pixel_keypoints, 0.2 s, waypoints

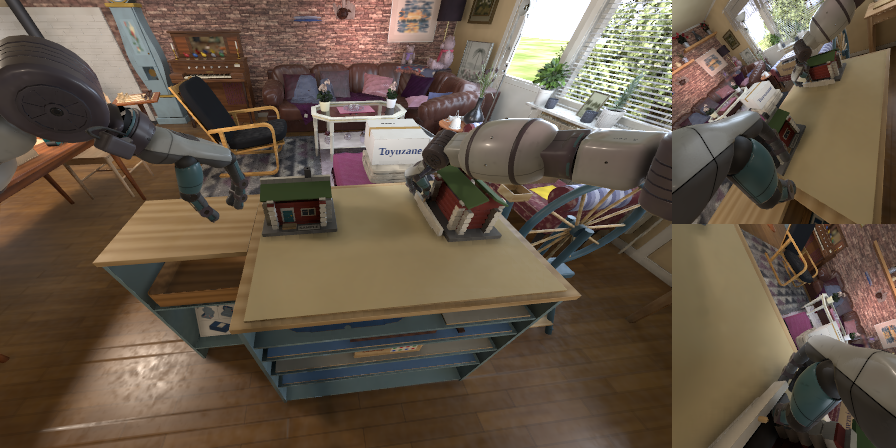R 331 -119 898, 41 65 65, -41 -50 76, 30, tips 21 33 153, 30 84 155, 6 83 154. L -224 -36 462, 0 74 67, -57 55 -61, 31, tips 21 -32 153, 30 -83 155, 6 -83 155. Base. Head -6 42. Camera 1415, 0 -74 -67

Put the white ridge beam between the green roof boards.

R582423469593466465582456476t500499500i500499500m500500501 L365386502376483498400462505t500501500i500500500m500500500 B500500500
